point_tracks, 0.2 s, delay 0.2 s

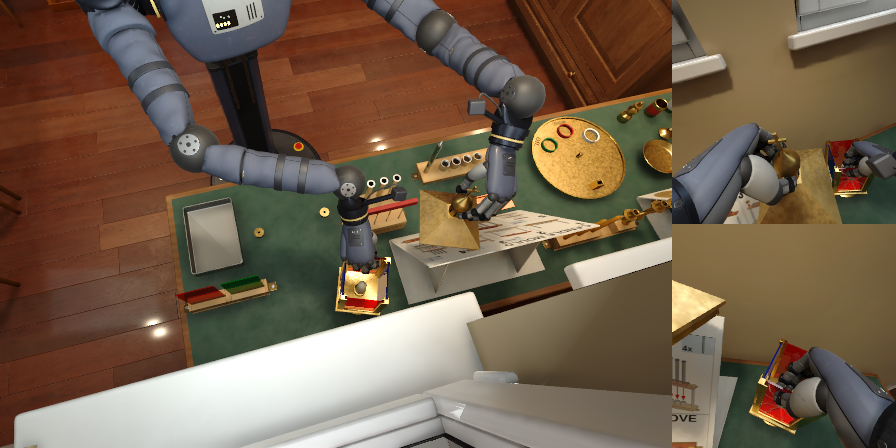R 90 83 916, 31 36 88, -9 93 -35, 0, tips 15 40 124, 21 53 125, 4 53 126, -12 53 122, -28 52 110. L 252 -37 773, -44 48 76, -23 -88 42, 21, tips 15 -28 124, 21 -67 125, 3 -62 125, -12 -59 122, -27 -61 109. Camera 1074, 4 -35 -94
0: (360.1, 242.0, 0.810)
1: (373.1, 254.0, 0.919)
2: (372.7, 262.1, 0.912)
3: (0.015, 0.040, 0.124)
4: (0.021, 0.053, 0.125)
5: (0.004, 0.053, 0.126)
6: (-0.012, 0.053, 0.122)
7: (-0.028, 0.052, 0.110)
10: (507.4, 169.2, 0.682)
11: (457.1, 195.8, 0.782)
12: (464.6, 213.2, 0.764)
13: (0.015, -0.028, 0.124)
14: (0.021, -0.067, 0.125)
15: (0.003, -0.062, 0.125)
16: (-0.012, -0.059, 0.122)
17: (-0.027, -0.061, 0.109)

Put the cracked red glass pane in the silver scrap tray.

0: (363.1, 231.2, 0.750)
1: (376.8, 245.5, 0.859)
2: (376.3, 254.2, 0.852)
3: (0.018, 0.063, 0.114)
4: (0.020, 0.043, 0.121)
5: (0.005, 0.046, 0.122)
6: (-0.012, 0.049, 0.121)
7: (-0.028, 0.050, 0.109)
10: (507.4, 168.1, 0.681)
11: (458.4, 198.0, 0.777)
12: (463.3, 209.2, 0.766)
13: (0.017, -0.044, 0.120)
14: (0.020, -0.059, 0.124)
15: (0.004, -0.058, 0.124)
